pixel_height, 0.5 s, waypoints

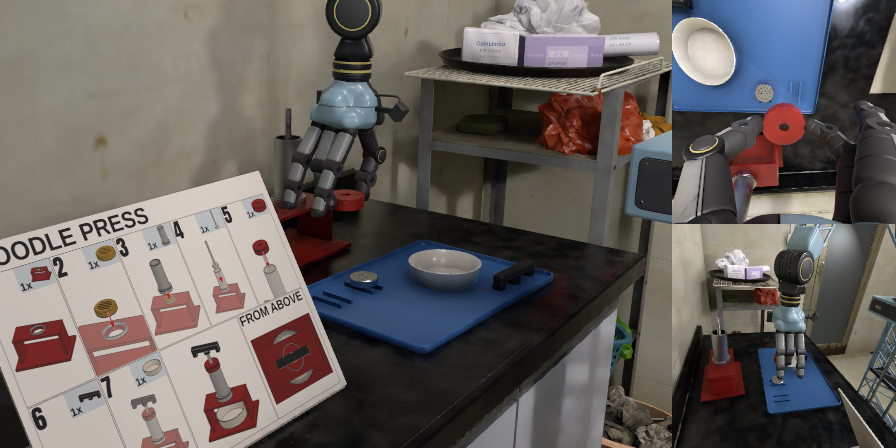R 21 357 1316, -3 100 -2, -65 -3 -76, 52, tips 0 -39 176, 30 98 175, 0 37 178, -30 96 176. Camera 537, 0 30 95, 100 -1 0

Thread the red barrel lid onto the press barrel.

R333156225500457500486t500518496i500500500m500473493r500500500
